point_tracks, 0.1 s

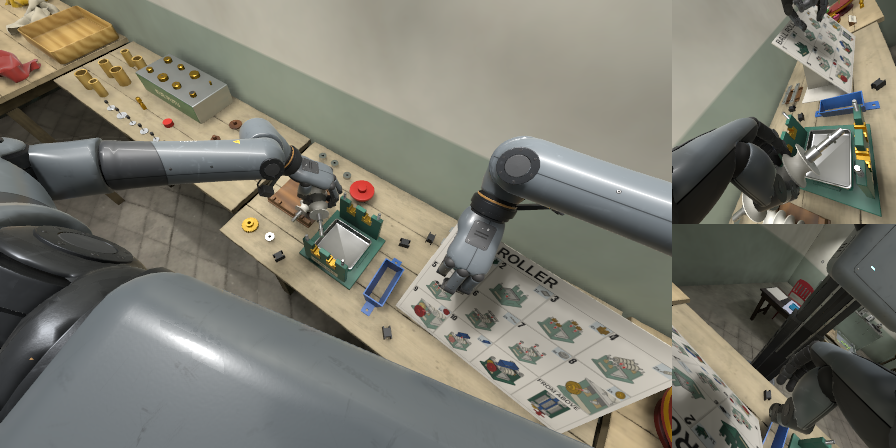R 229 93 521, 0 50 87, -49 76 -43, 27, tips 17 25 123, 25 68 125, 6 69 124, -13 40 67. L -40 -57 699, -1 49 87, -100 8 -5, 31, tips 17 -23 123, 26 -71 125, 6 -70 125, -14 -43 57. Base. Head 22 60. Camera 1547, 0 -50 -87
0: (487.6, 245.4, 0.417)
1: (460.8, 262.5, 0.532)
2: (453.3, 283.2, 0.511)
3: (0.017, 0.025, 0.123)
4: (0.025, 0.068, 0.125)
5: (0.006, 0.069, 0.124)
6: (-0.013, 0.040, 0.067)
10: (316.4, 169.0, 0.595)
11: (308.8, 201.2, 0.698)
12: (329.0, 199.7, 0.700)
13: (0.017, -0.023, 0.123)
14: (0.026, -0.071, 0.125)
15: (0.006, -0.070, 0.125)
16: (-0.014, -0.043, 0.057)
base: (0.000, 0.000, 0.000)
head: (0.379, 1.051)

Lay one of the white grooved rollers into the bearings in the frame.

0: (487.6, 245.4, 0.417)
1: (460.8, 262.4, 0.532)
2: (453.3, 283.2, 0.511)
10: (319.8, 173.2, 0.585)
11: (314.7, 204.0, 0.690)
12: (329.2, 204.8, 0.689)
13: (0.021, -0.054, 0.113)
14: (0.025, -0.055, 0.121)
15: (0.006, -0.055, 0.119)
16: (-0.013, -0.042, 0.056)
